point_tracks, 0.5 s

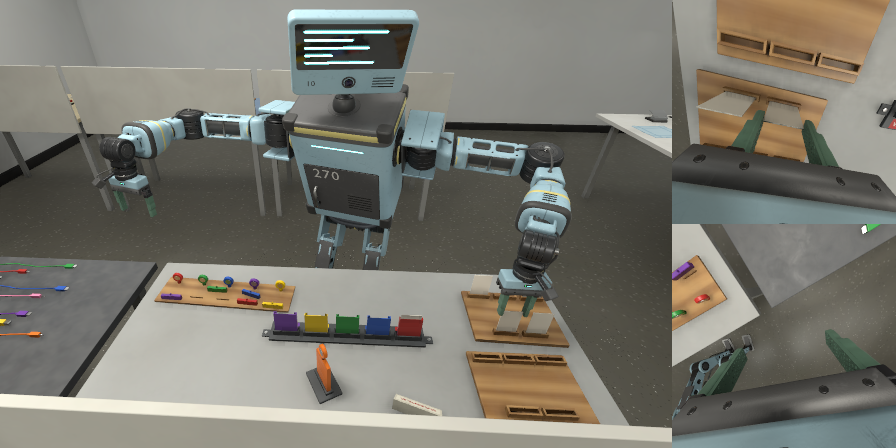R -654 -48 1187, -1 84 55, -95 -19 27, 110. L 472 231 956, -1 86 52, -100 -5 6, 53. Base. Camera 816, 1 -83 -55
0: (125.9, 175.4, 1.121)
1: (153.1, 211.9, 1.170)
2: (121.7, 205.0, 1.205)
10: (525.0, 274.5, 0.894)
11: (498.1, 308.9, 0.958)
12: (526.3, 310.6, 0.954)
base: (0.000, 0.000, 0.000)

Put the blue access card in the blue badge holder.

10: (521.7, 261.1, 0.869)
11: (495.1, 297.4, 0.933)
12: (522.5, 299.0, 0.929)
